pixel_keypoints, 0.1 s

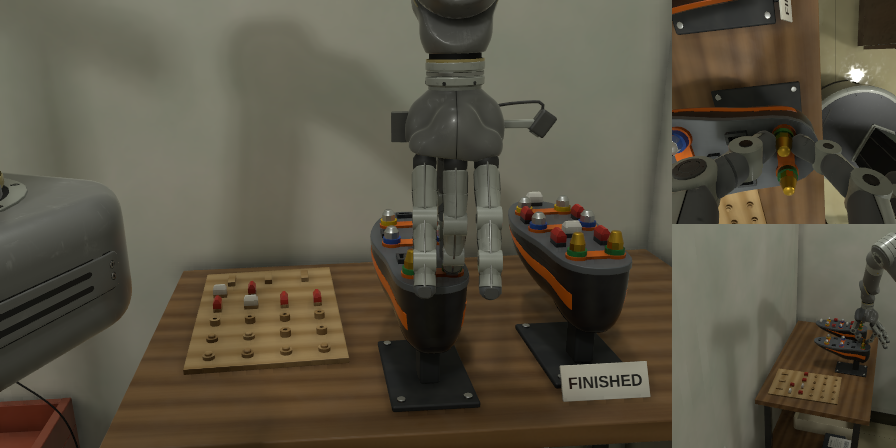R 126 29 731, 3 96 27, -12 27 -96, 11, tips 0 -19 176, 30 109 169, 0 16 178, -30 109 169. Base. Camera 427, -3 -95 -30

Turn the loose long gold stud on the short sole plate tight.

R617375499614533492614543507t500515494i500497502m500477490r500498501 B500500500
